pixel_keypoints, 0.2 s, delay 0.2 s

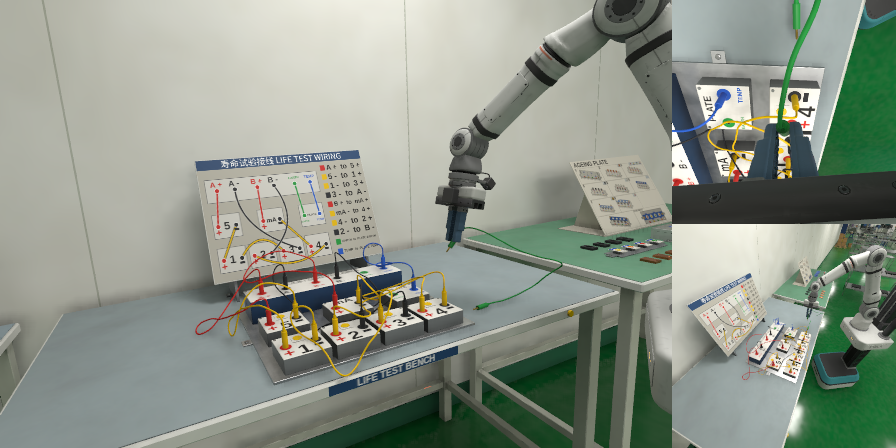R 284 31 953, -15 99 5, 53 12 -84, 10. Base. Camera 421, -7 -98 -19

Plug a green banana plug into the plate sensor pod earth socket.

R574449492578518516583520527 B500500500
